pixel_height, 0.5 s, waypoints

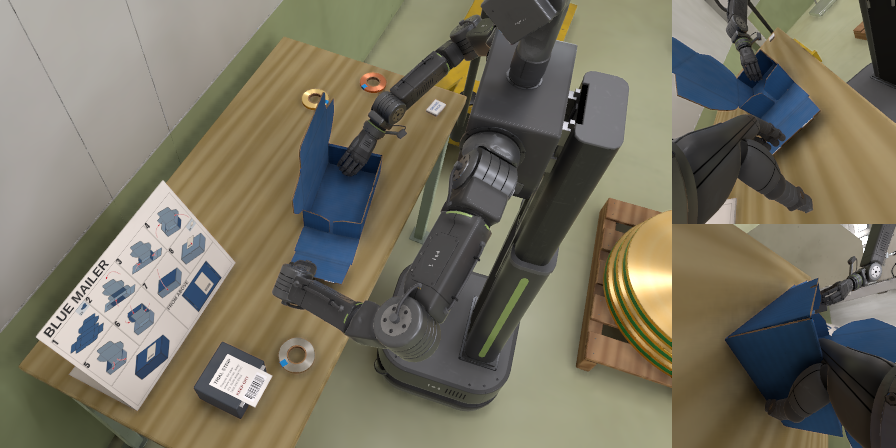R 51 1309 1064, -48 87 10, -29 -5 -95, 34, tips 13 16 104, 17 63 105, 3 63 105, -10 63 102, -23 65 92. L -64 1259 649, -10 99 -4, -23 -6 -97, 74, tips 12 4 105, 17 -83 106, 4 -83 105, -11 -83 102, -23 -81 90. Base. Camera 1328, 1 83 55, 100 -1 0

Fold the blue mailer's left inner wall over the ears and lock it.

R349167013501500502501t499499500i500500500m500499500r500500500l500499500 L304291056499500500501t501500500i500500500m500500500l499497499 B500500500
